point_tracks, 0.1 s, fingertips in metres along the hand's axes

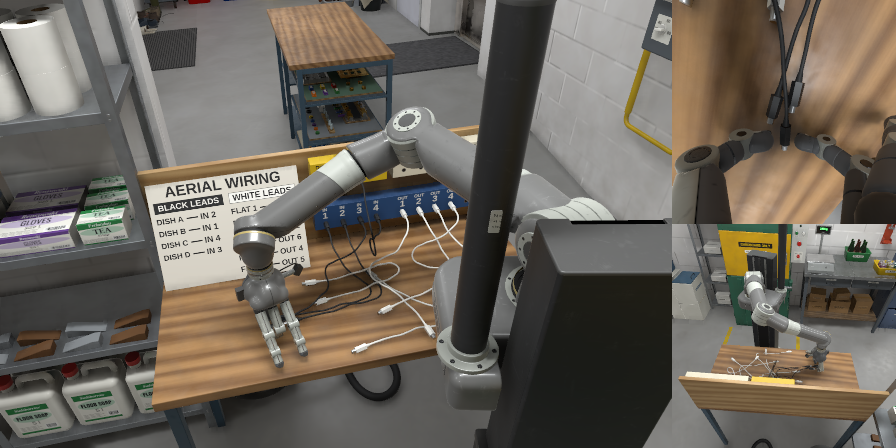R -161 249 1240, 5 80 60, 49 50 -71, 24, tips 0 -25 158, 30 125 157, 0 23 160, -30 125 157. Base. Camera 944, -4 -80 -59
0: (263.1, 288.7, 1.168)
1: (266.0, 318.3, 1.256)
2: (273.1, 329.9, 1.224)
3 thumb: (0.000, -0.025, 0.158)
4 index: (0.030, 0.125, 0.157)
5 middle: (0.000, 0.023, 0.160)
6 ring: (-0.030, 0.125, 0.157)
base: (0.000, 0.000, 0.000)

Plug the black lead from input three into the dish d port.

0: (266.6, 289.8, 1.175)
1: (269.1, 319.0, 1.263)
2: (276.3, 330.7, 1.231)
